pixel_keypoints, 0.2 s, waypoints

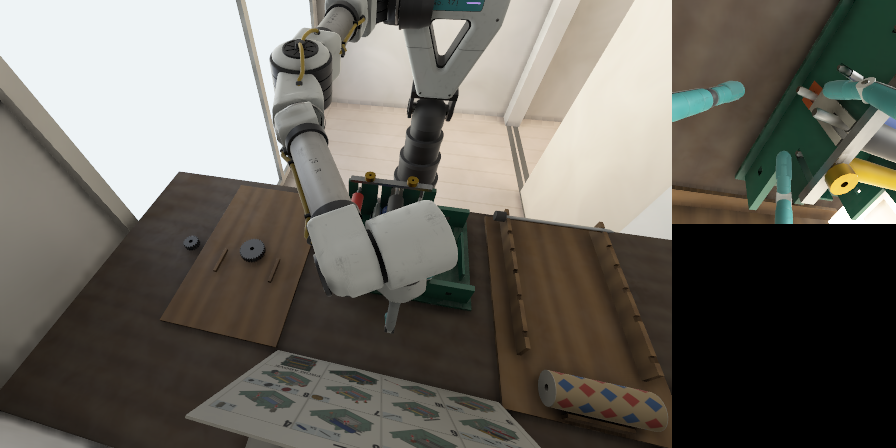R 108 130 593, 10 38 92, 20 -91 35, 78, tips 0 -45 199, 39 23 199, -39 22 199. Base. Camera 644, -4 -63 -77

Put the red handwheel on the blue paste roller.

R558589566549645553556569554t500500500i500500500m500500500 B500500500
